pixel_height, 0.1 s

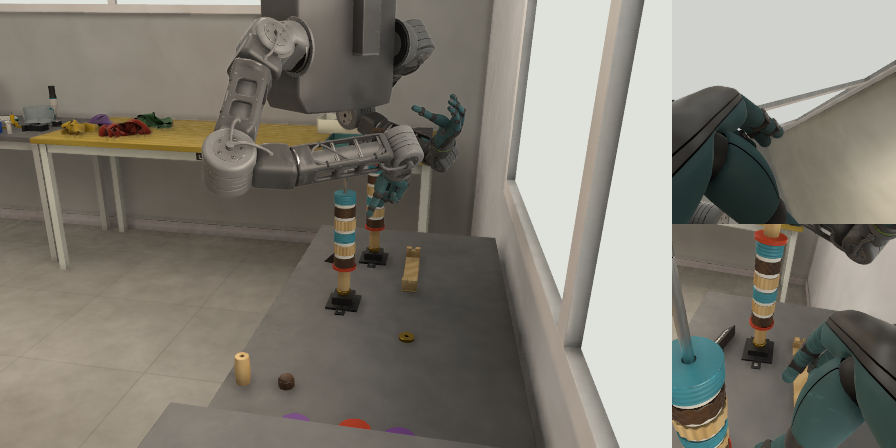R 100 422 1278, -35 92 18, 42 -1 91, 39, tips 15 9 125, 15 83 125, 6 44 73, -10 40 66. L 249 203 1445, -67 -63 -39, -67 29 68, 96, tips 15 12 123, 21 -106 124, 4 -106 125, -13 -107 122. Base. Camera 695, 0 34 94, 100 -1 0

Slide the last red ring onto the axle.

R378212262500518500507t500496499i499506499m500500501r500500501 L433103492500500500500 B500500500
